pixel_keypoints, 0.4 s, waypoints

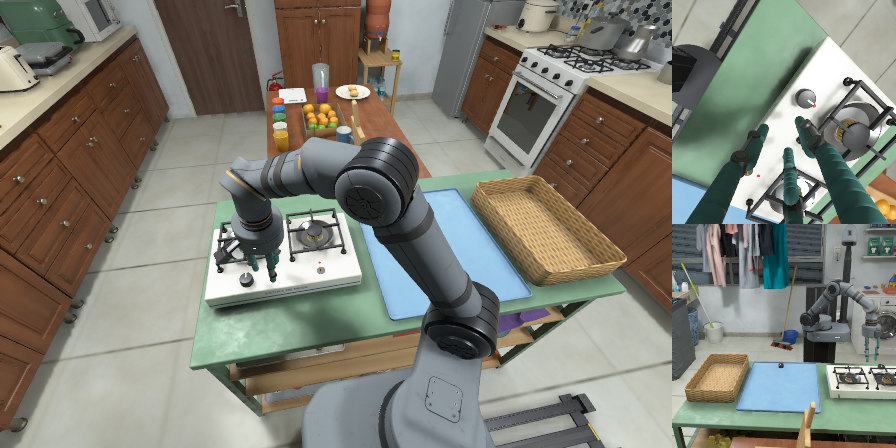R -172 110 716, -8 61 79, -100 -5 -6, 48. Base. Head -10 47. Camera 729, 0 -68 -73

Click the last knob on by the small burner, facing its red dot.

R476538484483571498460552509 B500500500
